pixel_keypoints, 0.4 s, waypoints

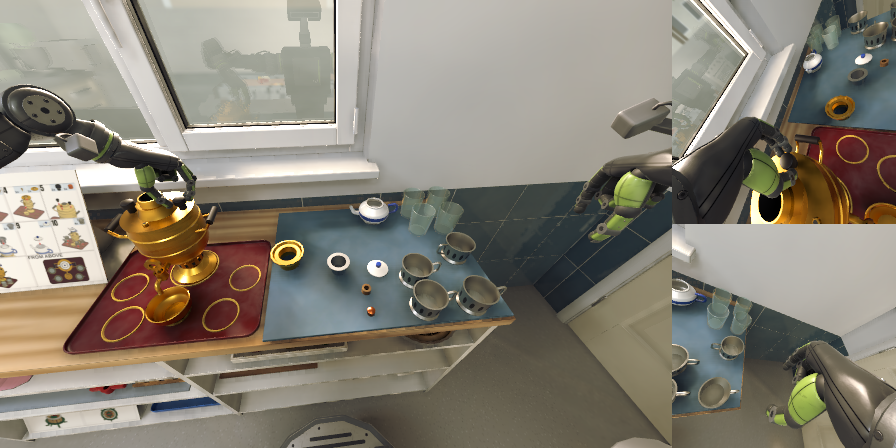R 407 -7 369, 1 75 67, 39 -62 68, 38, tips 15 10 124, 15 84 125, 6 43 74, -10 40 66, -22 39 60. L -351 -57 510, -1 75 67, -65 50 -57, 24, tips 16 -27 124, 24 -66 125, 6 -67 125, -9 -42 57, -21 -41 51. Base. Head -6 42. Camera 545, 0 -74 -67

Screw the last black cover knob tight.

R820384498759511494745475503t500500500i500500500m500500500r500500500l500500500 L313382501336471488348451513t500501500i500497500m500498500r499501506l500502505 B500500500
